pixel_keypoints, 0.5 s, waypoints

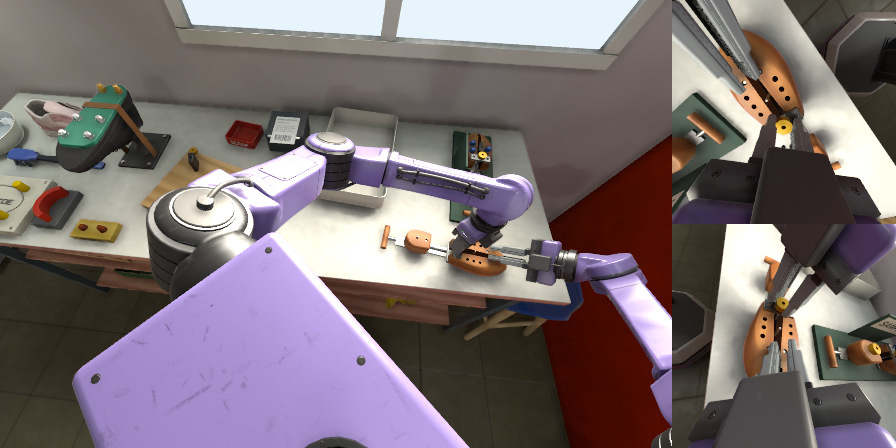R 396 72 696, -71 -12 69, 10 -99 -7, 13. L 313 52 699, 0 48 87, -86 45 -25, 23. Base. Head 48 61. Camera 701, 0 -48 -88

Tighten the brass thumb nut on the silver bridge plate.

R715559512654555512656532511 L646493503620525515627532491 B500500500 E500500
